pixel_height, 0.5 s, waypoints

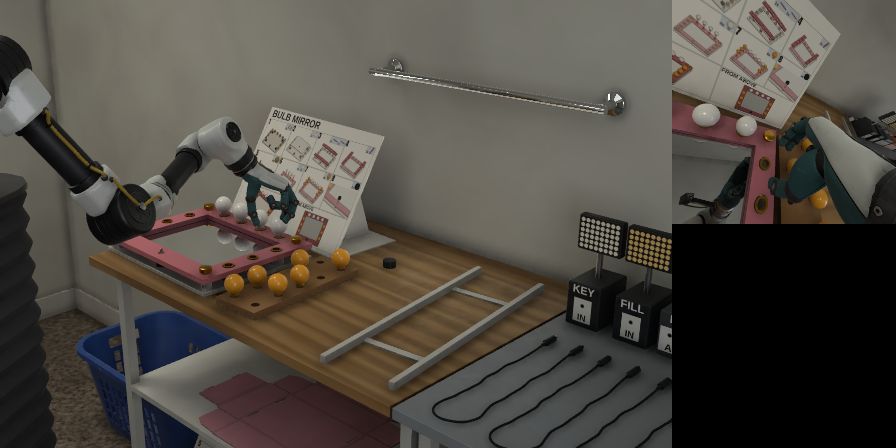R -147 661 1895, 0 100 1, 93 0 38, 49, tips 15 15 124, 23 79 125, 7 79 126, -10 40 66, -21 39 60. Base. Camera 779, 0 34 94, 100 1 0

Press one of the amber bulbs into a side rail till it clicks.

R255245109499519501501t500500500i500500500m500500500r500500500l500500500 B500500500
